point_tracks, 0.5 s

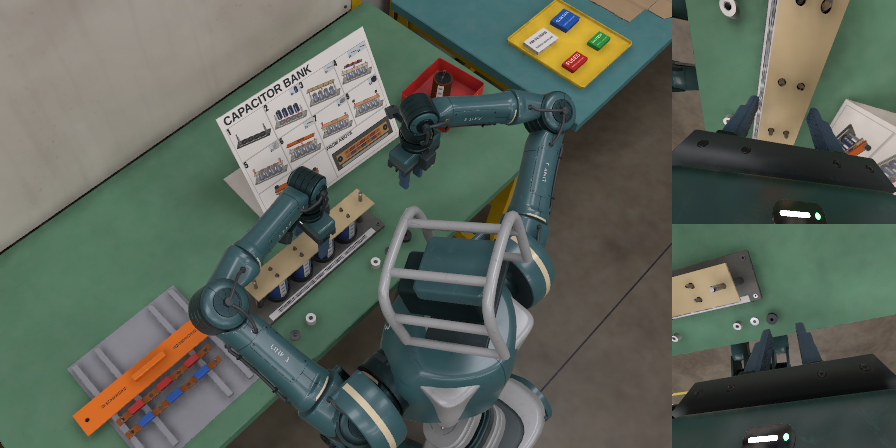R 162 -101 1493, 2 53 85, 70 -61 36, 33. L -55 37 1497, 0 53 85, -70 -61 38, 68. Base. Camera 1394, -1 -52 -85
0: (414.3, 141.3, 1.391)
1: (401.9, 183.3, 1.484)
2: (418.1, 169.0, 1.503)
10: (307.6, 209.9, 1.396)
11: (295.9, 227.8, 1.514)
12: (323.7, 252.9, 1.480)
base: (0.000, 0.000, 0.000)

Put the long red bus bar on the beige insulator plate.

0: (414.3, 141.3, 1.391)
1: (401.9, 183.3, 1.484)
2: (418.1, 169.1, 1.503)
10: (306.6, 198.2, 1.361)
11: (294.7, 217.5, 1.479)
12: (323.2, 242.9, 1.445)
